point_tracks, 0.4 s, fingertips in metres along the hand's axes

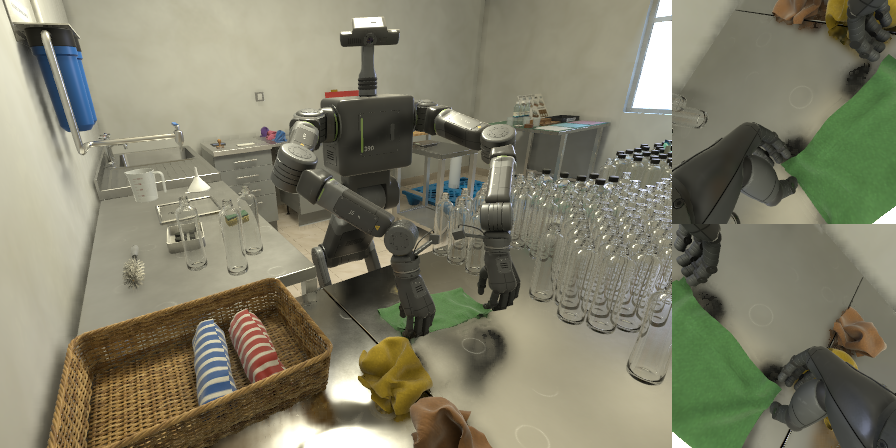R 179 235 867, -17 74 65, 53 63 -57, 30, tips 15 24 124, 21 69 125, 4 69 125, -13 70 122, -28 72 109. L 393 194 941, -2 71 71, -17 -70 69, 27, tips 15 -26 124, 21 -68 125, 4 -68 125, -13 -68 122, -28 -70 110. Base. Camera 604, -4 -92 -38
0: (425.6, 289.3, 0.788)
1: (402.4, 311.8, 0.881)
2: (415.7, 328.0, 0.852)
3 thumb: (0.015, 0.024, 0.124)
4 index: (0.021, 0.069, 0.125)
5 middle: (0.004, 0.069, 0.125)
6 ring: (-0.013, 0.070, 0.122)
7 little: (-0.028, 0.072, 0.109)
10: (500.1, 268.7, 0.856)
11: (480.1, 289.3, 0.957)
12: (488.2, 304.4, 0.925)
13 thumb: (0.015, -0.026, 0.124)
14 index: (0.021, -0.068, 0.125)
15 middle: (0.004, -0.068, 0.125)
16 ring: (-0.013, -0.068, 0.122)
17 little: (-0.028, -0.070, 0.110)
base: (0.000, 0.000, 0.000)

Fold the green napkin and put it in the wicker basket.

0: (422.3, 276.3, 0.774)
1: (399.2, 301.7, 0.867)
2: (416.4, 320.8, 0.829)
3 thumb: (0.015, 0.019, 0.124)
4 index: (0.021, 0.075, 0.125)
5 middle: (0.004, 0.075, 0.125)
6 ring: (-0.013, 0.076, 0.122)
7 little: (-0.028, 0.078, 0.109)
10: (504.5, 254.8, 0.847)
11: (483.8, 277.9, 0.949)
12: (495.2, 296.3, 0.904)
13 thumb: (0.015, -0.018, 0.124)
14 index: (0.021, -0.075, 0.125)
15 middle: (0.004, -0.076, 0.125)
16 ring: (-0.013, -0.076, 0.122)
17 little: (-0.027, -0.078, 0.110)
base: (0.000, 0.000, -0.001)
